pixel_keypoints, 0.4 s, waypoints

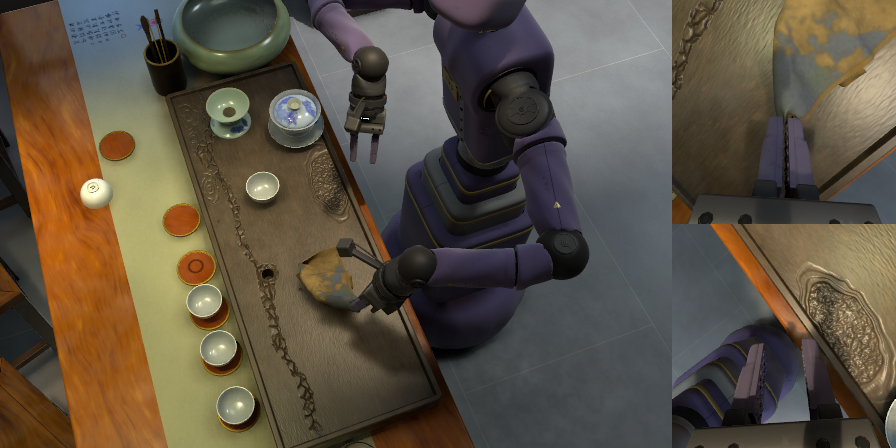R 52 -130 1433, -5 88 48, -99 -12 12, 26. L 42 139 1324, -49 40 77, 54 -56 63, 2. Camera 1287, 0 -49 -87

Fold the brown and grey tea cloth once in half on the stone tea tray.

R531307500 L559579500524611499519619501
